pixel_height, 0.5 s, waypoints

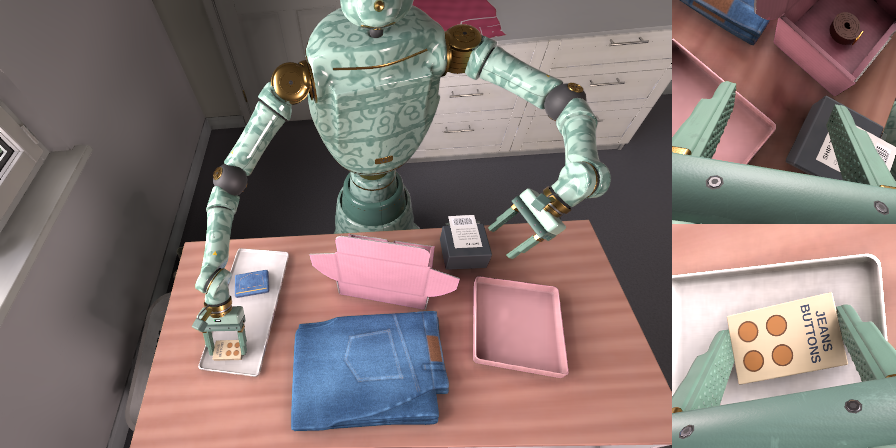R -390 1017 342, 0 82 -57, -100 1 1, 77. L 324 803 510, -64 74 -19, -29 -1 96, 71. Base. Camera 1038, -8 81 59, 100 9 0

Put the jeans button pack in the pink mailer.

R234332061501491499498 L503239236 B500500500
